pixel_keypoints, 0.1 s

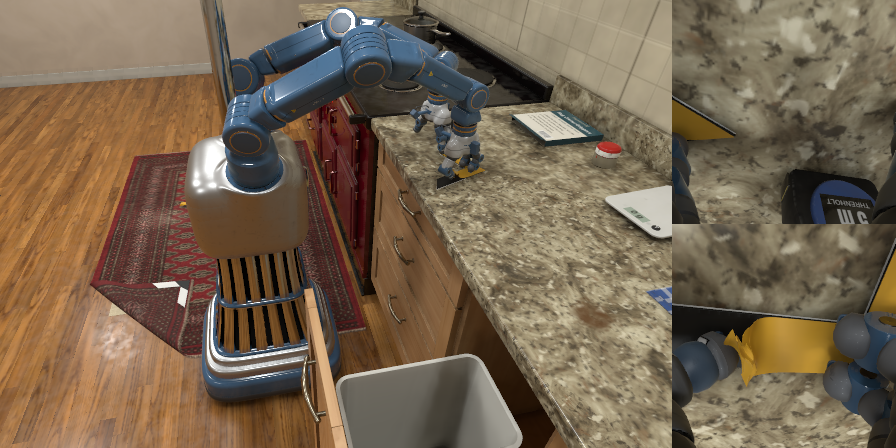R 340 -150 1205, 6 77 64, 79 -43 43, 46, tips 0 -35 108, 15 33 109, -15 33 109. L 298 -273 1358, -1 77 64, -49 -56 67, 115, tips 0 72 115, 15 -71 117, -15 -70 118. Camera 1548, -1 -79 -61

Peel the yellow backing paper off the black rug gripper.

R629358505617422506631411503t500500500i500500500m500500500 L600319503581359501606386509t500499501i500502501m500510504
